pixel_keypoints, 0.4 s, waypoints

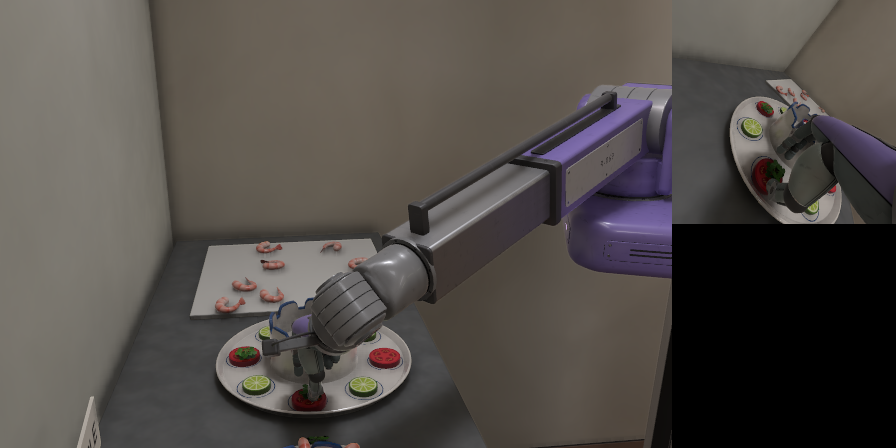R -39 219 883, -4 88 48, -27 -47 84, 37, tips 15 21 122, 23 73 123, 7 73 123, -8 31 78, -18 32 70. Base. Camera 532, -1 -95 -31

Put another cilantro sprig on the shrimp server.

R473602491476725494467689490t500501500i500500501m500500500r500500500l500500500
